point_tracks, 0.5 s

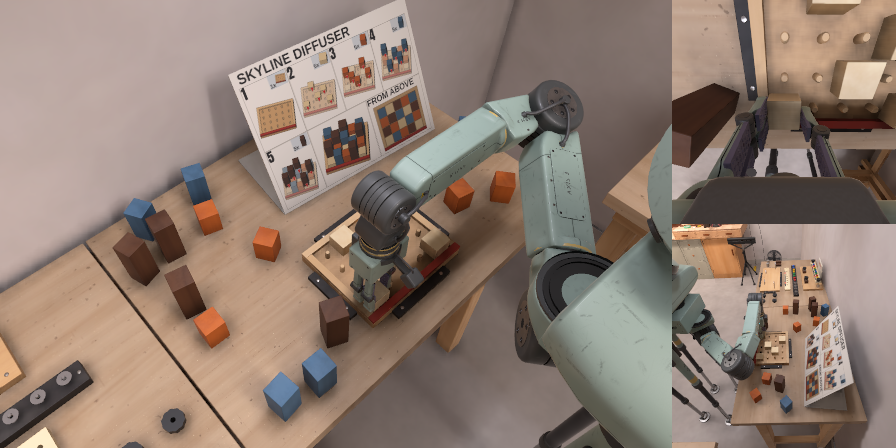R 69 116 943, 1 59 80, 73 -55 40, 39. Base. Camera 1749, 0 -59 -81
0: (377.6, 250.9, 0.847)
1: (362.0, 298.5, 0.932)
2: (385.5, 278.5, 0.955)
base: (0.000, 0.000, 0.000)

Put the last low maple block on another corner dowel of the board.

0: (377.6, 253.6, 0.852)
1: (359.8, 302.2, 0.935)
2: (387.3, 278.7, 0.962)
